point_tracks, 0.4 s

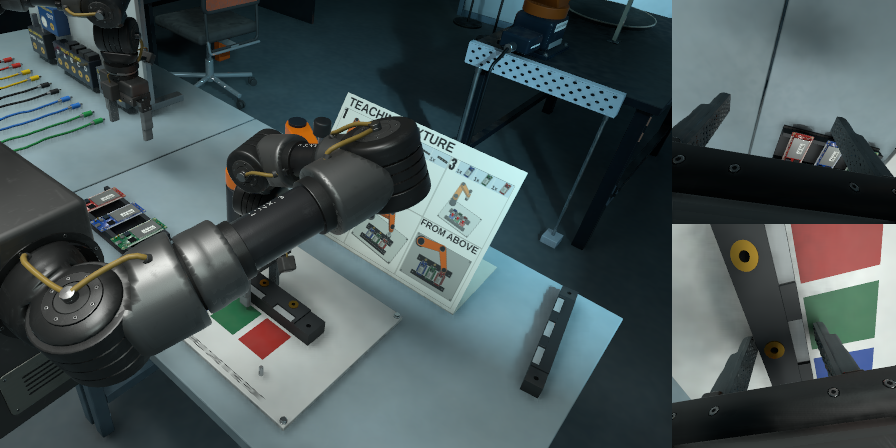R -142 123 1017, -10 78 62, -65 42 -63, 62. L -467 -225 1235, -10 78 62, 79 44 -42, 110. Base. Camera 758, 10 -78 -62
0: (259.8, 239.9, 0.942)
1: (274.6, 277.8, 1.042)
2: (242.4, 299.7, 0.991)
10: (122.1, 74.1, 1.161)
11: (148.3, 134.7, 1.208)
12: (111.9, 114.1, 1.263)
base: (0.000, 0.000, 0.000)

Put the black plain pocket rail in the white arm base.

0: (274.2, 217.3, 0.909)
1: (288.0, 258.5, 1.010)
2: (258.2, 282.1, 0.955)
10: (122.0, 74.1, 1.161)
11: (148.2, 134.6, 1.208)
12: (111.9, 114.1, 1.263)
